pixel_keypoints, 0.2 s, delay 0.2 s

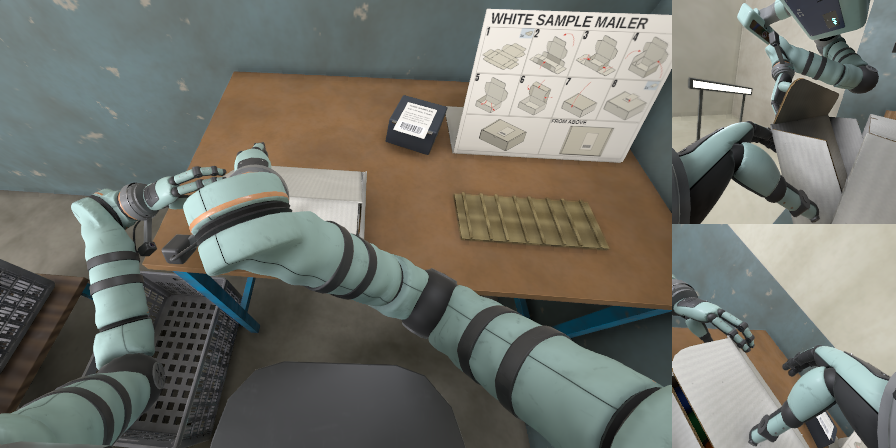R -108 -48 416, -5 24 97, -17 -96 23, 77, tips 13 -6 105, 17 84 105, 3 85 105. L -211 -63 505, 85 -17 50, -44 30 85, 77, tips 13 6 105, 18 -84 105, 4 -84 106. Base. Head 2 50. Camera 1335, 0 -53 -85

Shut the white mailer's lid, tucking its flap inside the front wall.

R407405595430508555426428569t500501500m500500500 L289410497368439500377399526t500500500i500500500m500500500 B500500500
